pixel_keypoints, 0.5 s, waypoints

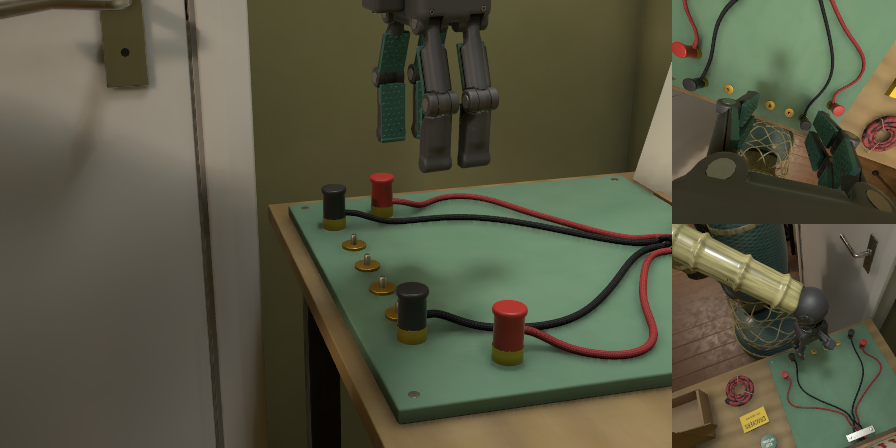R 70 -67 706, 2 93 35, 32 33 -89, 72. Camera 323, -2 -93 -36

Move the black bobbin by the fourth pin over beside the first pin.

R570255430553493412587530457
